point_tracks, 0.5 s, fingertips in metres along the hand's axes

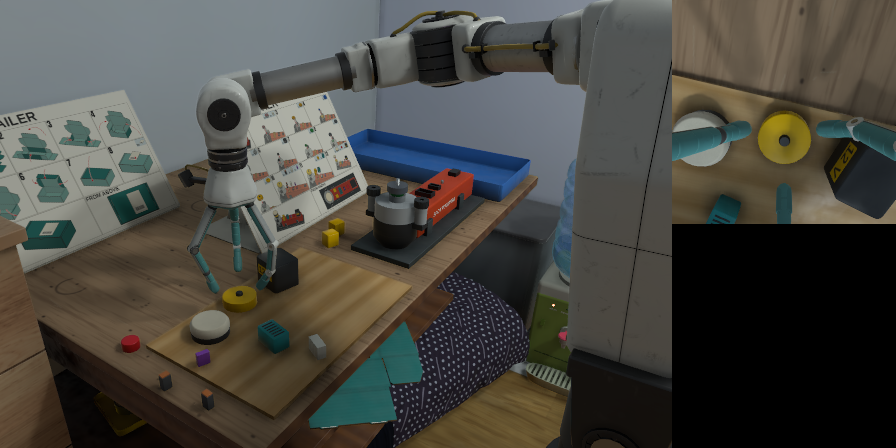R -167 92 936, -1 90 43, 78 -27 57, 70, tips 0 -42 199, 36 21 199, -36 21 199. Base. Camera 1297, 0 -90 -44
0: (231.4, 213.2, 0.884)
1: (212.6, 286.2, 0.910)
2: (259.5, 269.1, 0.961)
3 thumb: (0.000, -0.042, 0.199)
4 index: (0.036, 0.021, 0.199)
5 middle: (-0.036, 0.021, 0.199)
base: (0.000, 0.000, 0.000)

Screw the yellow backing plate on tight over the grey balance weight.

0: (233.6, 231.3, 0.899)
1: (216.5, 302.1, 0.926)
2: (259.6, 285.3, 0.975)
3 thumb: (0.000, -0.038, 0.199)
4 index: (0.033, 0.019, 0.199)
5 middle: (-0.033, 0.019, 0.199)
